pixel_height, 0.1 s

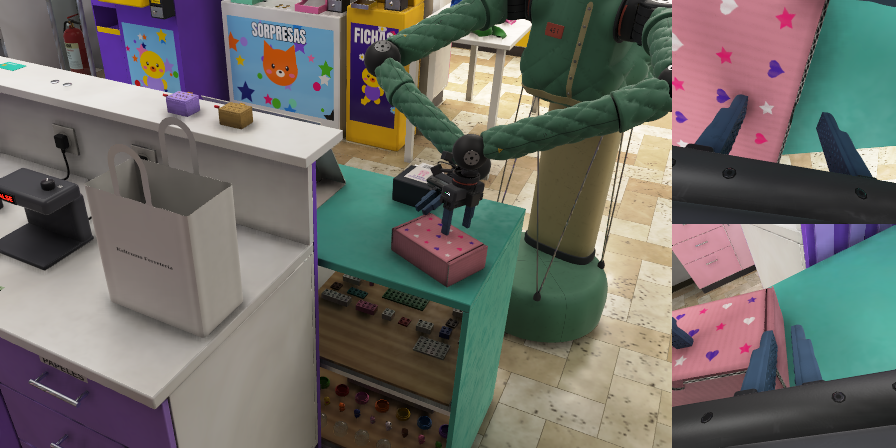R 235 915 1554, -74 33 -58, -61 0 79, 16. L 311 916 1464, -8 99 -6, 79 11 61, 69. Base. Camera 996, 0 53 85, 100 0 0

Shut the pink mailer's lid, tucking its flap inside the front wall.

R422209076501500499501 L455228073500499498501 B500500500
